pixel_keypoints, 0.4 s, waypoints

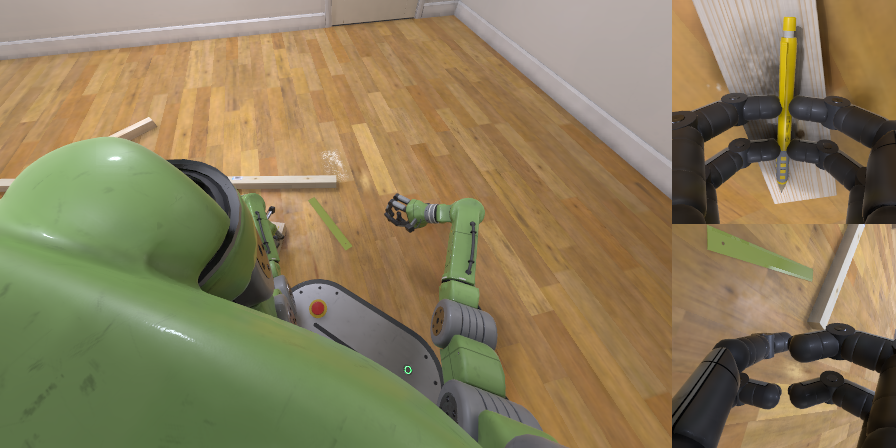R 184 -35 799, -68 -2 74, -42 -81 -42, 0, tips 0 0 146, 18 11 108, -18 11 108, -18 -11 108. L -265 71 909, 1 49 87, 93 32 -18, 4, tips 18 10 129, 18 -9 129, -18 -10 129, -18 10 130. Camera 874, 0 -49 -87

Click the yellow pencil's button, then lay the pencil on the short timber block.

R582484500i500500500m500500500r500500500 L427504509436526509434525507t500497498i500508495m500508495r500491494
